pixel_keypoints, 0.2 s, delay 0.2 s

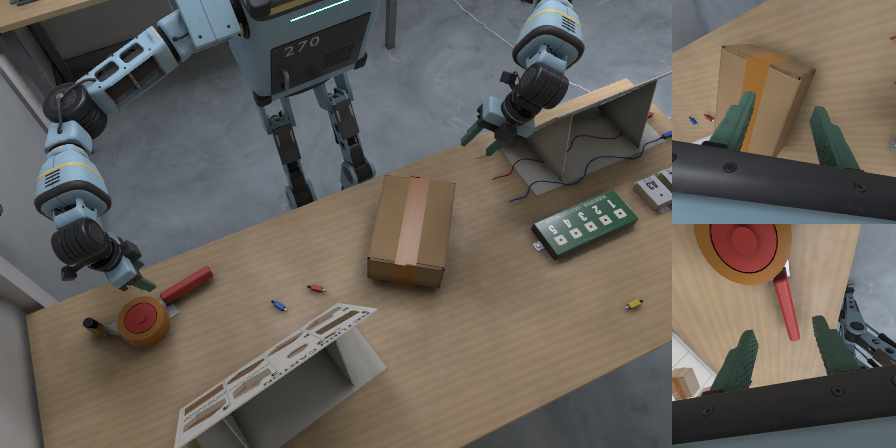R -419 112 1171, 24 38 89, -56 -69 45, 55. L 319 -177 1205, -37 42 83, 92 31 26, 55. Base. Camera 1958, -5 -52 -85

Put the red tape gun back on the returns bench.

R273546495313593495299555495 L675334500
